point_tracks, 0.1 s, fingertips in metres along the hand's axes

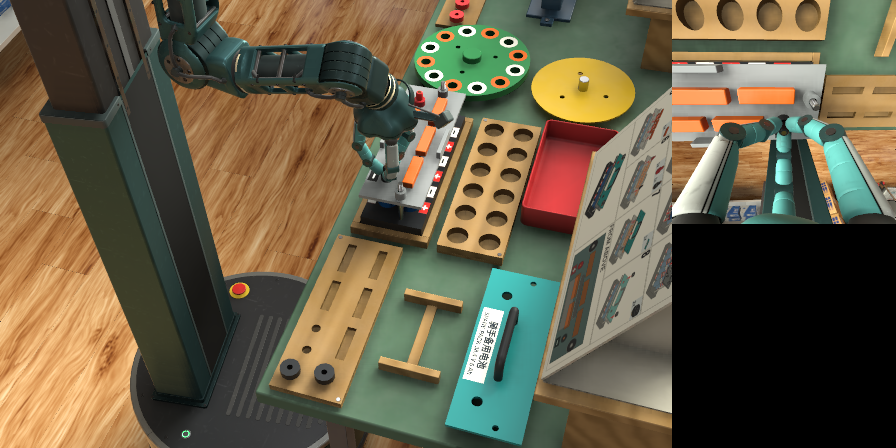R 81 -90 1438, 6 69 72, -76 50 -42, 7, tips 0 -12 152, 10 6 152, -10 6 152. Base. Camera 1114, -8 -67 -74
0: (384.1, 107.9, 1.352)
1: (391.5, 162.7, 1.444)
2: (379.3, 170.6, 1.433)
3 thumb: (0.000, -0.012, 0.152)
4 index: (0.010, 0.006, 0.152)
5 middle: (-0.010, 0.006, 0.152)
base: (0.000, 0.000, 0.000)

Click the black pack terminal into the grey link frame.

0: (383.7, 108.3, 1.352)
1: (391.3, 162.9, 1.444)
2: (379.0, 170.9, 1.433)
3 thumb: (0.000, -0.013, 0.152)
4 index: (0.011, 0.006, 0.152)
5 middle: (-0.011, 0.006, 0.152)
